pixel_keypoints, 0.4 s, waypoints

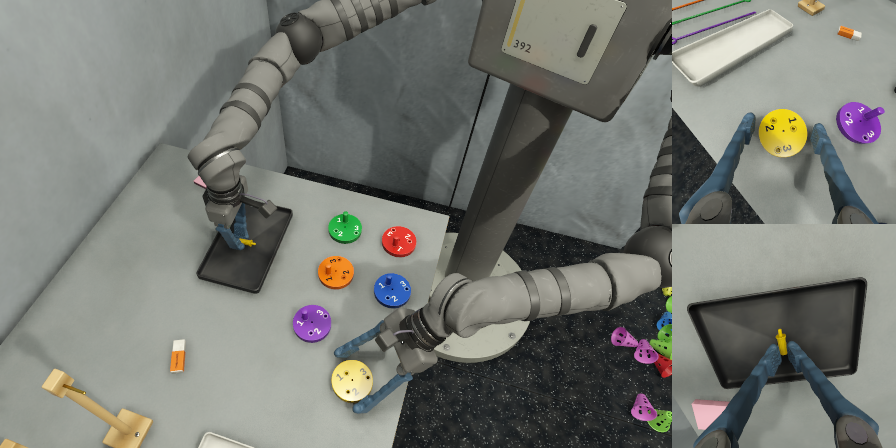R -213 33 1040, -2 59 81, -26 78 -57, 10. L 32 276 856, -65 60 46, -31 -76 57, 88. Camera 873, -1 -59 -80

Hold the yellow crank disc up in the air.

R393471502404516499401527504 L570709472518685497515774494
